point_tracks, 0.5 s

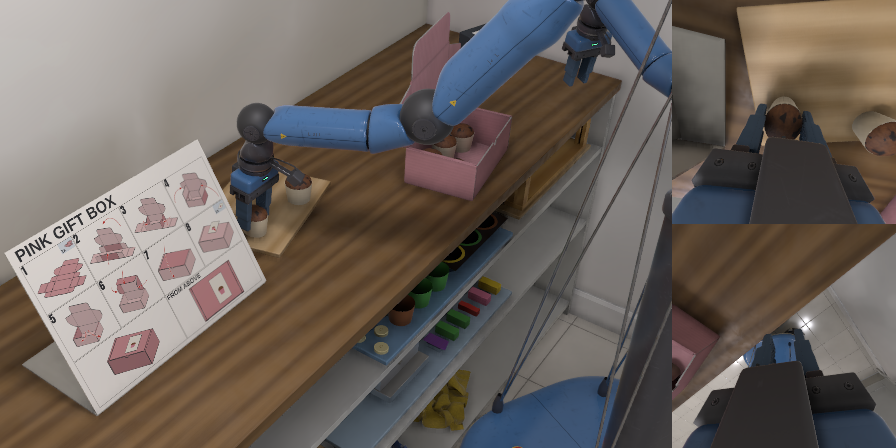R 564 -344 2099, -7 71 70, 91 -24 34, 30. L -166 -15 1801, -9 77 63, 57 -48 67, 49. Base. Camera 1105, 0 -81 -59
0: (589.0, 32.6, 2.015)
1: (566.4, 78.5, 2.091)
2: (583.8, 74.6, 2.108)
10: (254.3, 167.2, 1.725)
11: (263.0, 207.3, 1.824)
12: (241.5, 223.6, 1.778)
base: (0.000, 0.000, 0.000)

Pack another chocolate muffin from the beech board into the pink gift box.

0: (589.0, 32.6, 2.015)
1: (566.4, 78.5, 2.091)
2: (583.9, 74.6, 2.108)
10: (261.0, 131.4, 1.683)
11: (269.5, 174.5, 1.782)
12: (247.9, 190.2, 1.737)
